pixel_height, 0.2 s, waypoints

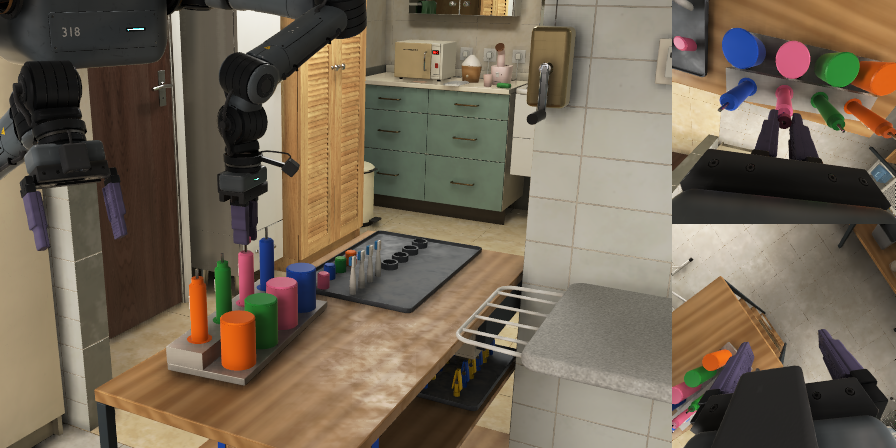R -338 325 1016, 25 89 -38, -80 -3 -60, 94. L -162 441 1381, 0 100 0, -37 0 -93, 19. Camera 619, 0 29 96, 100 -1 0

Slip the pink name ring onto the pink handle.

R081233294 L244237172500500500497
